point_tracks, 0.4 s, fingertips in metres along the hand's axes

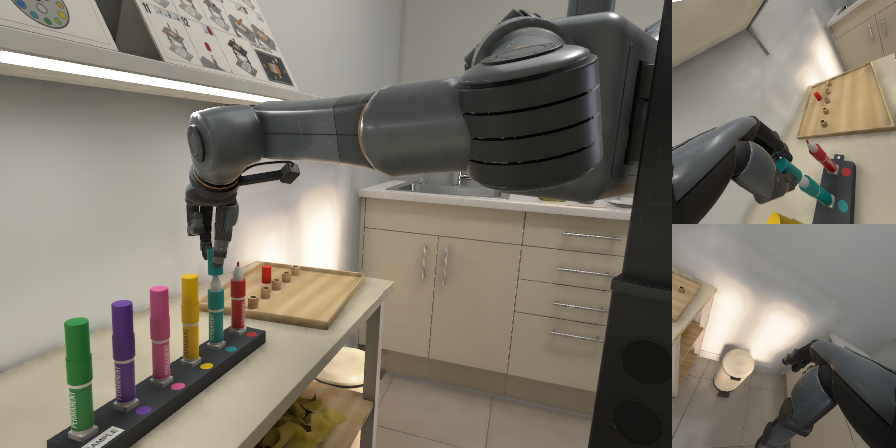R 442 -147 1301, -4 98 19, -70 -16 70, 96, tips 17 -13 122, 29 106 123, 6 107 125, -18 107 121. L -182 45 726, -12 94 32, 39 34 -86, 14, tips 17 -31 123, 25 -62 125, 6 -62 124, -14 -43 56. Base. Camera 358, 4 -98 -18
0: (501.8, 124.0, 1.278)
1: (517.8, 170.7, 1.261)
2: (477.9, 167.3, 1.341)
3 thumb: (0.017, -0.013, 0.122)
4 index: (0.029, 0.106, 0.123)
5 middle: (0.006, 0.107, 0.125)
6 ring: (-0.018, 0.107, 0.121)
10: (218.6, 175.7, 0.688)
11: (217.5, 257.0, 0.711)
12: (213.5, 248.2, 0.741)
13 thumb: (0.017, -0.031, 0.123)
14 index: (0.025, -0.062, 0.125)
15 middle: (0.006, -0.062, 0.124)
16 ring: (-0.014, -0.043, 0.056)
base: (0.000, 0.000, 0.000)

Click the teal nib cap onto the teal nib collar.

0: (501.7, 124.0, 1.278)
1: (517.7, 170.7, 1.261)
2: (477.9, 167.3, 1.341)
10: (218.2, 192.0, 0.693)
11: (216.9, 270.4, 0.722)
12: (214.6, 265.0, 0.739)
13 thumb: (0.019, -0.047, 0.118)
14 index: (0.024, -0.053, 0.121)
15 middle: (0.006, -0.055, 0.122)
16 ring: (-0.013, -0.042, 0.057)
